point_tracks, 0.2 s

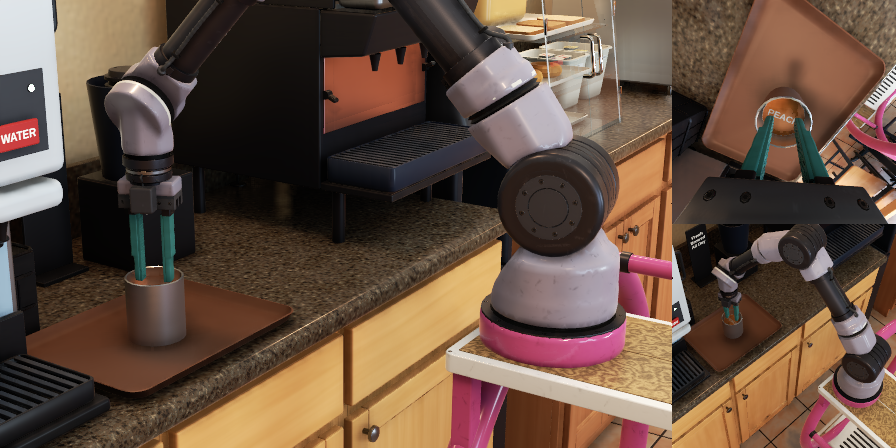R -257 68 1588, 0 95 30, 99 4 -15, 30. Camera 642, 0 -95 -30
0: (149.0, 189.3, 1.552)
1: (136.7, 269.9, 1.592)
2: (170.5, 271.6, 1.585)

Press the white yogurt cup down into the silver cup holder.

0: (149.6, 200.1, 1.556)
1: (137.3, 280.2, 1.596)
2: (171.0, 282.0, 1.589)
